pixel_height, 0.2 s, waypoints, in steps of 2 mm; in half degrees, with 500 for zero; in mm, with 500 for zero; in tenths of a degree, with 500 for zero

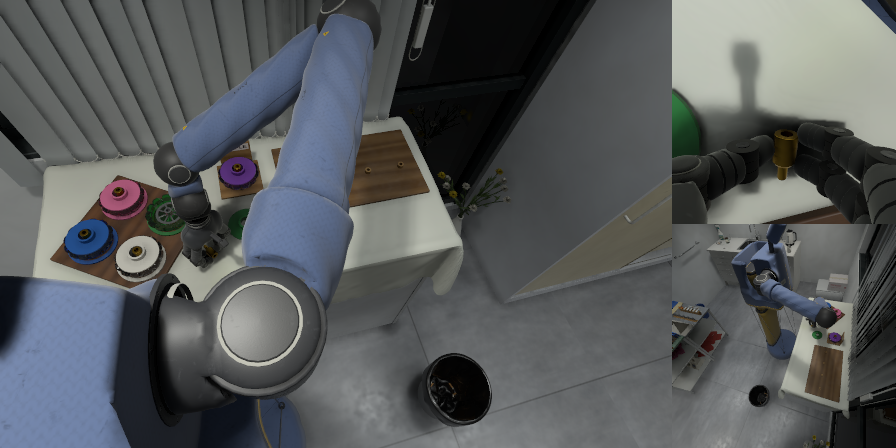R -280 986 487, -4 100 3, -64 0 -77, 17, tips 0 -19 177, 15 21 178, -15 20 178. Base. Camera 1908, 6 86 51, 100 -7 0

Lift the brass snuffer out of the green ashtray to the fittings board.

R211250461500500500485t500506498i500494498m500495499 B500500500
